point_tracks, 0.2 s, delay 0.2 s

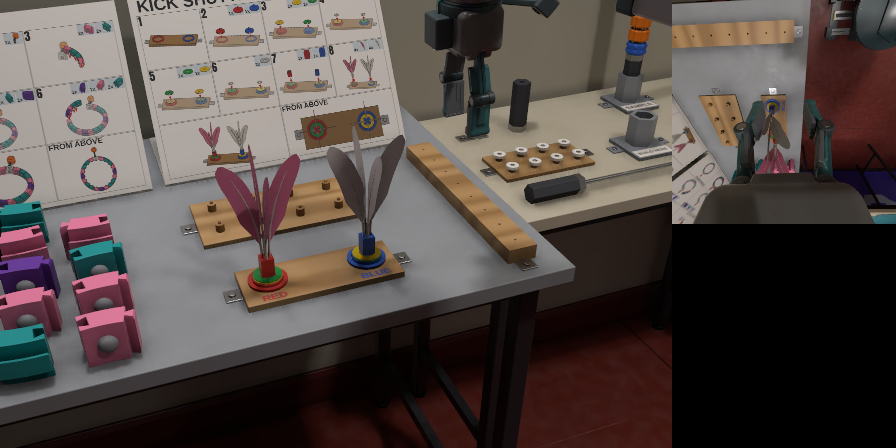R 153 -130 892, 6 84 55, 33 50 -80, 50. Base. Camera 585, -3 -85 -53
0: (467.8, 13.3, 0.826)
1: (450.8, 102.5, 0.920)
2: (478.5, 125.1, 0.864)
base: (0.000, 0.000, 0.000)

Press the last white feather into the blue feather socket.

0: (489.3, -31.4, 0.783)
1: (469.6, 67.0, 0.877)
2: (500.3, 88.2, 0.821)
